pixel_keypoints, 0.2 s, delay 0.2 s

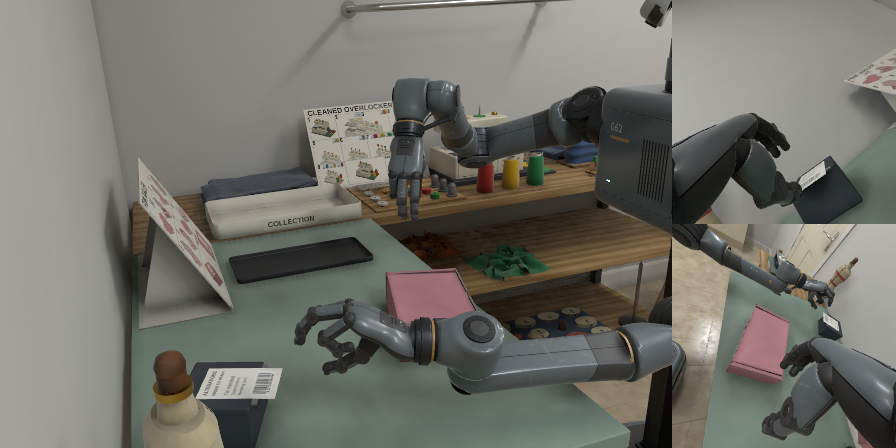R 161 -44 1238, 10 86 49, -29 50 -81, 70, tips 16 3 124, 28 90 124, 6 90 125, -13 40 66. L -25 181 855, -81 53 24, 58 78 23, 47, tips 17 -15 123, 26 -79 125, 6 -79 125, -13 -40 66. Base. Camera 581, -5 -94 -33

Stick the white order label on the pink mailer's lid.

R574388500580451502571485498t500500500i500500500m500500500r500500500 L549637506491719504468673506t500497500i500504500m500504500r500500501 B500500500
